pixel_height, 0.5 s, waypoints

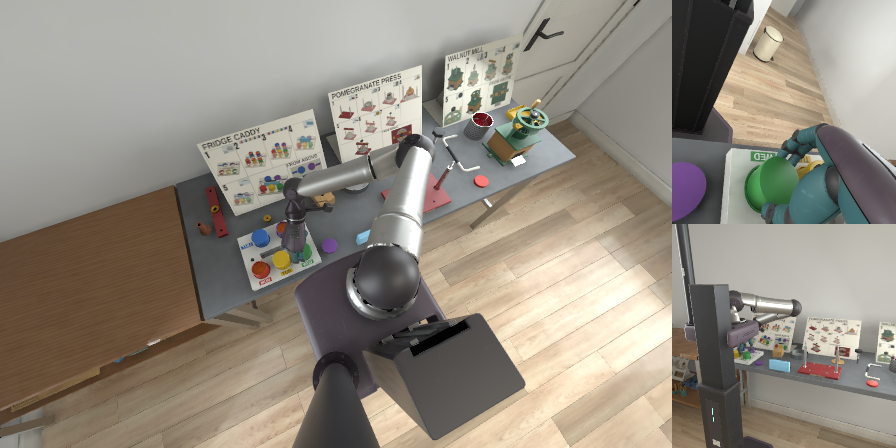R -120 835 296, -1 100 0, -10 0 -99, 51, tips 16 14 124, 24 80 125, 5 80 125, -10 43 56, -22 41 51. Base. Camera 905, 0 90 43, 100 0 0

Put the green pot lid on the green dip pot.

R302250055500500500485t504545484i497476494m500478494r500500500l500500500 B500500500
